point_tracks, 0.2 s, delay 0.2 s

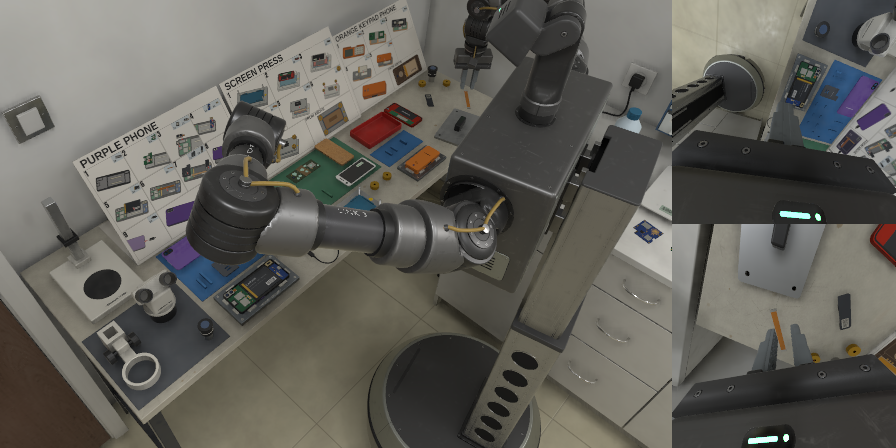R 427 -453 1815, -1 66 75, -100 -2 1, 20. L -158 31 1118, 0 66 75, -79 -46 40, 0. Base. Camera 1967, 0 -66 -75
0: (473.4, 50.7, 1.725)
1: (472.6, 83.8, 1.815)
2: (460.2, 83.6, 1.815)
10: (249.3, 196.7, 1.028)
11: (252.5, 236.0, 1.122)
12: (259.8, 240.7, 1.114)
base: (0.000, 0.000, 0.000)

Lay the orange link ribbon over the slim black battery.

0: (476.3, 58.4, 1.767)
1: (475.4, 90.4, 1.857)
2: (463.3, 90.0, 1.858)
10: (249.3, 196.8, 1.028)
11: (252.4, 236.0, 1.122)
12: (259.8, 240.7, 1.114)
